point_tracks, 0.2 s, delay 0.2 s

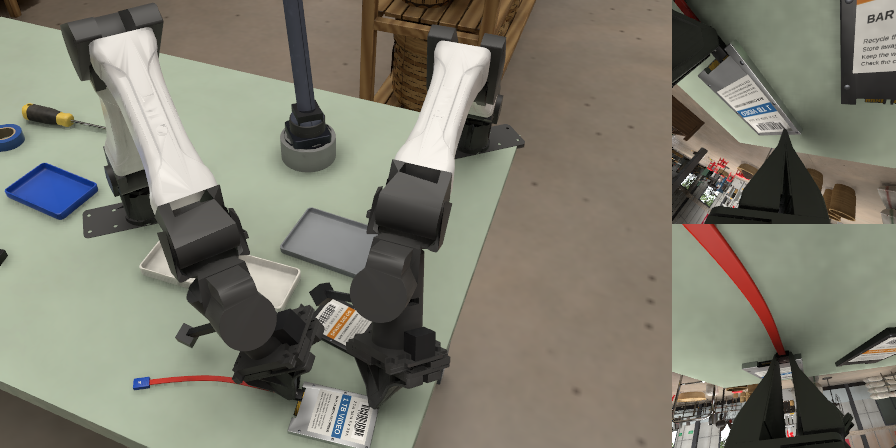R -59 205 759, 58 68 45, 25 -67 70, 13. L 45 213 742, 0 98 18, 84 -10 54, 0. Camera 1488, 0 -72 -69
0: (223.5, 329.6, 0.706)
1: (283.5, 398.9, 0.748)
2: (291.5, 376.2, 0.771)
10: (372.8, 303.4, 0.720)
11: (378.4, 395.9, 0.747)
12: (365.1, 400.1, 0.736)

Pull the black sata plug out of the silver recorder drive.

0: (211.2, 325.0, 0.704)
1: (268.2, 392.0, 0.755)
2: (274.7, 376.4, 0.770)
10: (379.4, 307.7, 0.717)
11: (387.9, 401.2, 0.742)
12: (374.8, 405.8, 0.731)
